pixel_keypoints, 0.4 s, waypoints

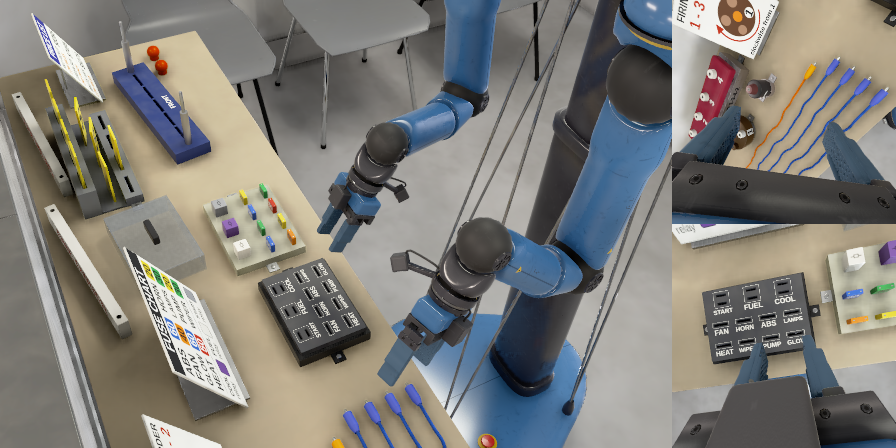R -9 25 1461, -45 75 48, -45 -65 61, 42. L 105 206 1124, -43 80 43, 57 -13 81, 94. Base. Camera 1216, 1 -69 -72

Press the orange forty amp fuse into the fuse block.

R523451504 L608620505 B500500500
